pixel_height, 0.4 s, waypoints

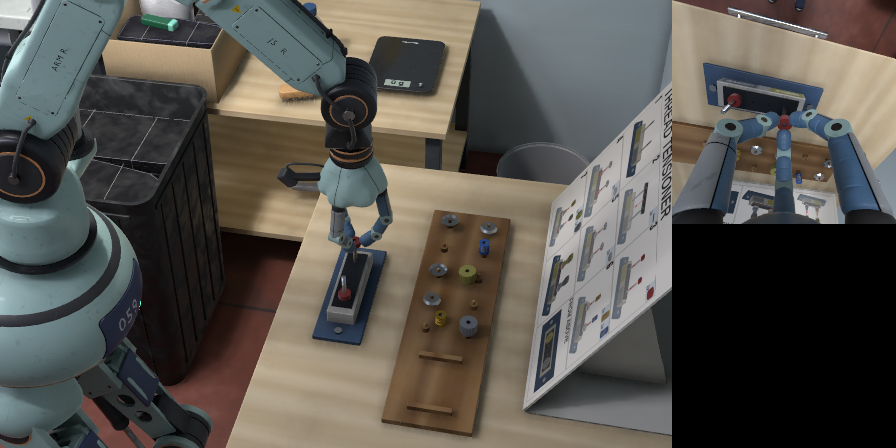R -19 1099 1183, 0 100 -1, 52 1 86, 14, tips 0 -15 146, 14 8 146, -13 7 146. Base. Camera 1182, -3 67 74, 100 4 0

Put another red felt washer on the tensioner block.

R354242072500500500486t500503499i497499498m503499498 B500500500
